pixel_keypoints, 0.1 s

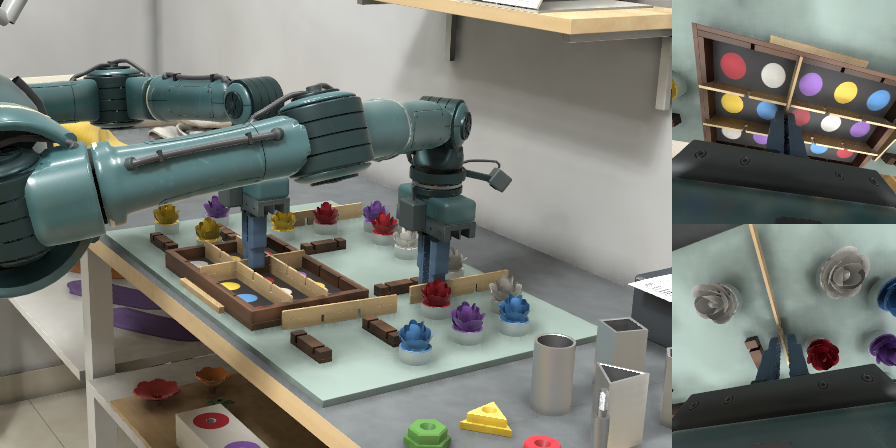R 122 75 1433, -3 96 29, 48 26 -84, 12. L -108 45 1482, -2 96 29, 51 26 -82, 3. Base. Camera 514, 2 -96 -29

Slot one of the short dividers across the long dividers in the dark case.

R599451500590582497598590504 L418417500423553498413544502
